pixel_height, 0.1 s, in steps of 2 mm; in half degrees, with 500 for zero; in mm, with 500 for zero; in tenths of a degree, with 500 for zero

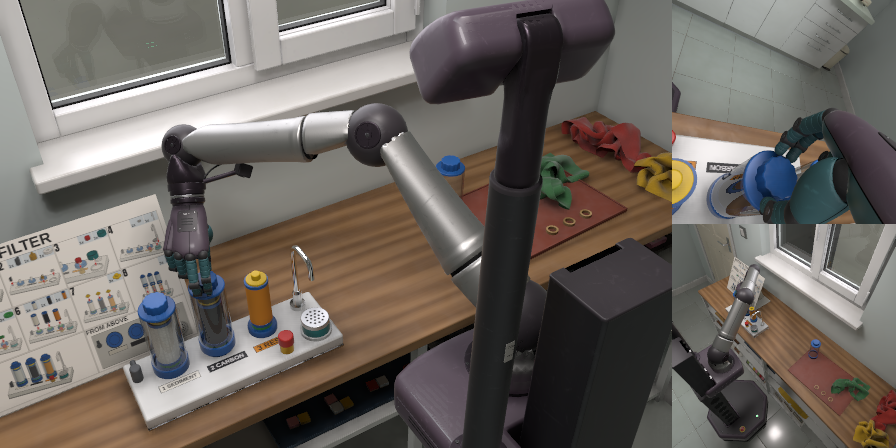R -269 857 971, 1 100 0, 5 0 -100, 45, tips 15 17 124, 23 77 126, 6 77 126, -10 40 66, -21 39 60. Base. Camera 1868, -2 61 79, 100 4 0

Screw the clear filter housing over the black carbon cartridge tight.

R204278505500500500491t500504500i500495500m500494500r500500500l500500499 B500500500
